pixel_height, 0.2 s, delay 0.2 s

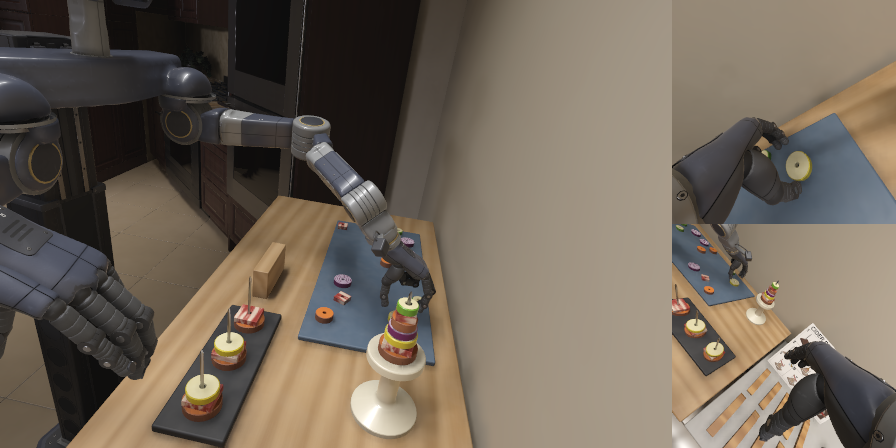R -199 269 268, 0 100 1, 98 0 18, 96, tips 15 -12 123, 21 106 124, 4 106 125, -13 107 122, -28 104 102. L 201 480 690, 0 100 0, -100 0 0, 57, tips 15 -10 124, 23 -83 125, 7 -83 126, -10 -40 66, -21 -39 59. Base. Camera 542, 5 42 91, 99 -12 0

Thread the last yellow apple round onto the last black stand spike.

R069347273500500500500 L400310040500500500489t500495500i500505500m500505500r500500499l501500500 B500500500
